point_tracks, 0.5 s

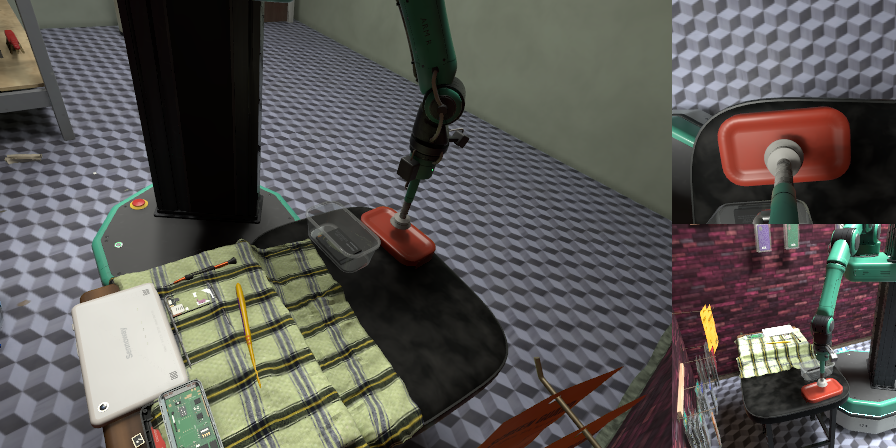R 137 -3 823, -16 74 65, 61 59 -53, 40. Camera 1014, 14 -75 -65
0: (416.1, 175.1, 0.745)
1: (389.9, 213.4, 0.839)
2: (409.6, 230.2, 0.807)

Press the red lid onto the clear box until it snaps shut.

0: (415.8, 176.1, 0.747)
1: (390.2, 214.3, 0.841)
2: (409.8, 231.0, 0.809)
